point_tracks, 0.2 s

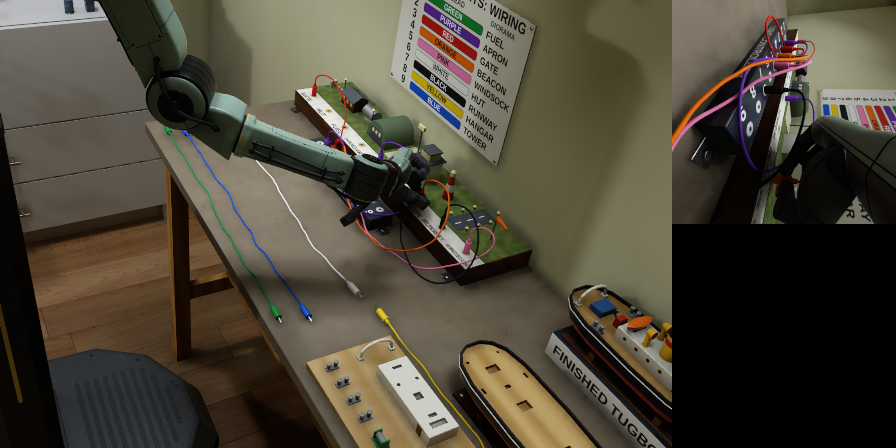R 181 -56 1520, 70 43 57, -14 -70 70, 0, tips 19 44 129, 25 67 132, 8 54 75, -14 52 67. Base. Camera 916, 10 -79 -60
0: (384.5, 168.1, 1.451)
1: (424.5, 198.9, 1.513)
2: (422.3, 192.3, 1.527)
3: (0.019, 0.044, 0.129)
4: (0.025, 0.067, 0.132)
5: (0.008, 0.054, 0.075)
6: (-0.014, 0.052, 0.067)
base: (0.000, 0.000, 0.000)

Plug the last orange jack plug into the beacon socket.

0: (384.3, 169.7, 1.453)
1: (422.4, 201.9, 1.516)
2: (420.2, 195.1, 1.531)
3: (0.025, 0.062, 0.119)
4: (0.028, 0.048, 0.120)
5: (0.008, 0.054, 0.076)
